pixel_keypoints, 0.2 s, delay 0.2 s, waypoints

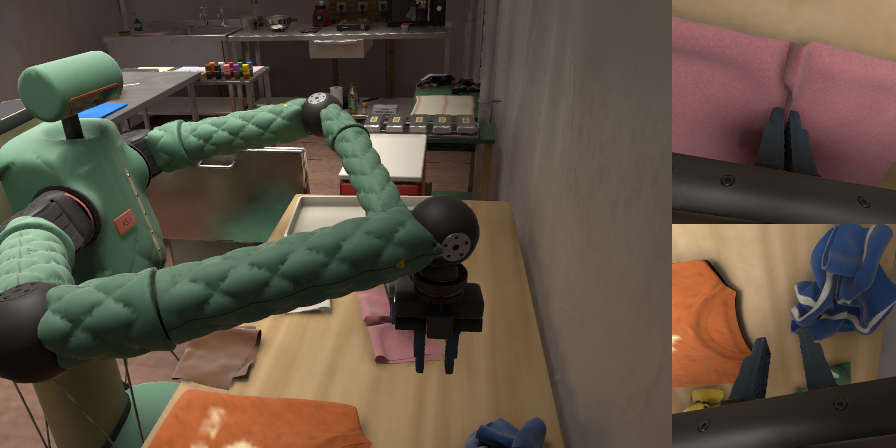R 137 194 760, 4 89 46, 99 1 -10, 29. L 130 202 1188, 4 89 45, -8 -45 89, 3. Base. Camera 746, -4 -89 -46

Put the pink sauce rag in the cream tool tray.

R600598500578703500613705500 L558534479557603478559609483 B500500500
